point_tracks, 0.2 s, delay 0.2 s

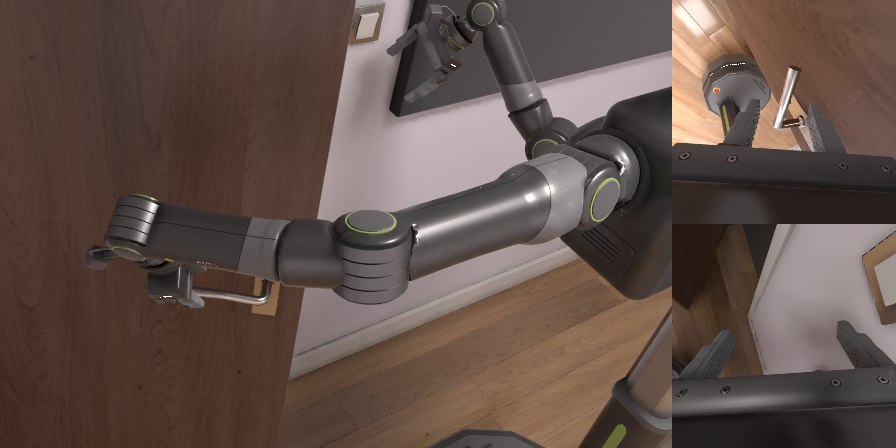R 136 -308 1543, -72 46 52, -27 -87 40, 110. L -207 87 1119, 18 40 90, -2 -91 41, 50. Camera 1909, 15 -74 -66
0: (448.4, 37.7, 1.481)
1: (411.4, 98.0, 1.517)
2: (392.0, 47.4, 1.569)
10: (164.1, 252.4, 1.011)
11: (196.4, 259.8, 1.133)
12: (193.8, 304.3, 1.104)

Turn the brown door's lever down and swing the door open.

0: (448.6, 37.8, 1.481)
1: (411.5, 98.0, 1.517)
2: (392.1, 47.4, 1.569)
10: (150.6, 242.5, 0.958)
11: (184.3, 251.6, 1.080)
12: (185.3, 297.6, 1.051)
